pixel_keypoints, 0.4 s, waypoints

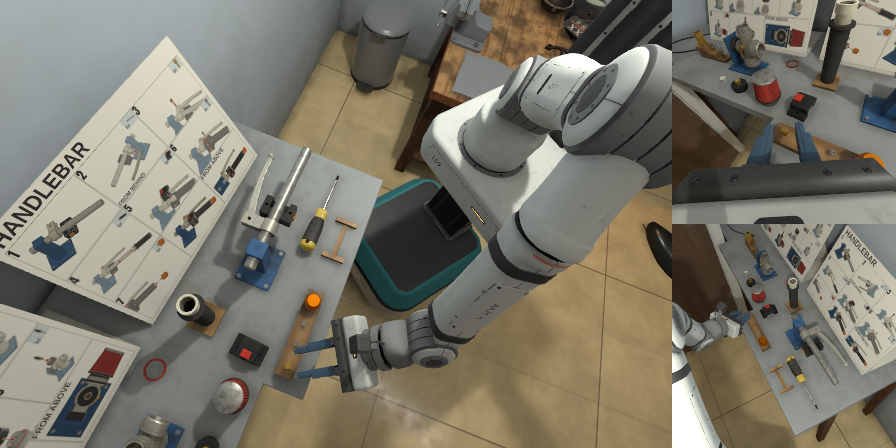R -55 239 626, -89 30 36, -17 -92 35, 28. Camera 745, 13 -38 -92

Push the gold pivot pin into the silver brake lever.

R513693539454731536452688535
